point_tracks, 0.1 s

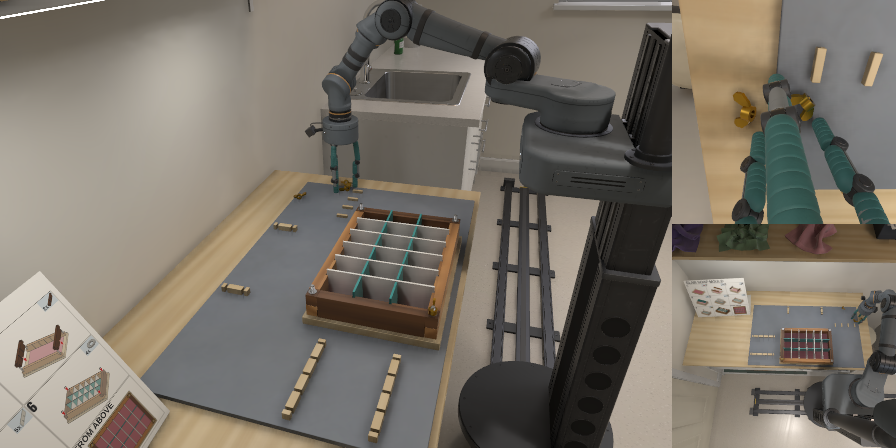R 19 -122 1492, 4 86 50, 50 42 -76, 59. Base. Camera 671, -3 -86 -50
0: (340.2, 144.3, 1.431)
1: (334.9, 177.6, 1.522)
2: (348.2, 187.1, 1.462)
base: (0.000, 0.000, 0.000)

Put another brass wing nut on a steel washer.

0: (340.2, 144.4, 1.432)
1: (336.3, 178.7, 1.515)
2: (346.6, 186.0, 1.469)
